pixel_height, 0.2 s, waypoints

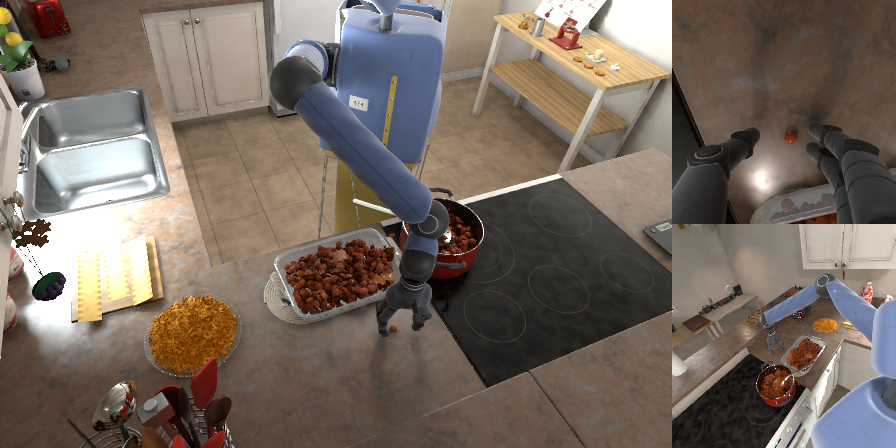R 215 1050 675, -1 100 0, -100 -1 -8, 64, tips 0 -45 185, 15 42 186, -15 41 185. Base. Camera 1093, 3 71 70, 100 -4 0

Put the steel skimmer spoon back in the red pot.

R400323043500500500583t500458494i500538496m500548493 B500500500
